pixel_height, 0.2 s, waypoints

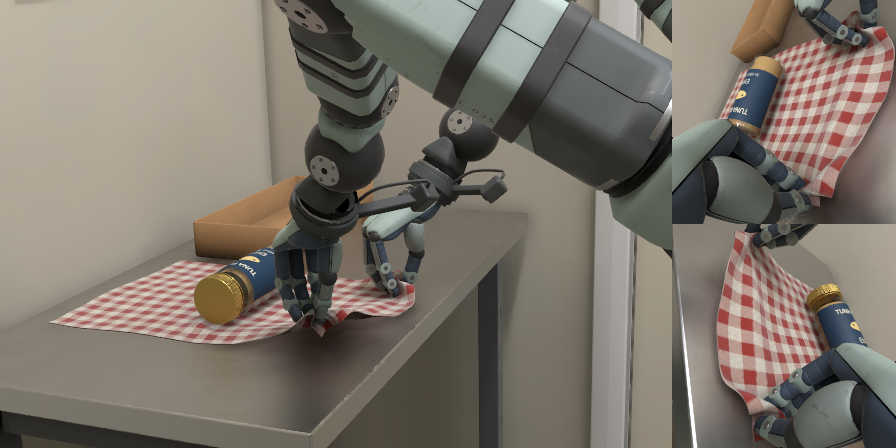R 52 359 1109, -2 100 -2, -97 -3 -24, 0, tips 12 28 105, 18 40 105, 3 41 105, -11 41 103. L -34 329 958, 0 100 1, 47 1 -88, 0, tips 10 -29 105, 15 -39 104, 5 -39 106, -10 -38 102. Base. Camera 372, -1 24 97, 100 4 0

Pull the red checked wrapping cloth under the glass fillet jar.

R393286013501500499499t500506500i500499499m500497500r500497500 L316308042500500500500t504481493i501509496m500505497r500500500 B500500500
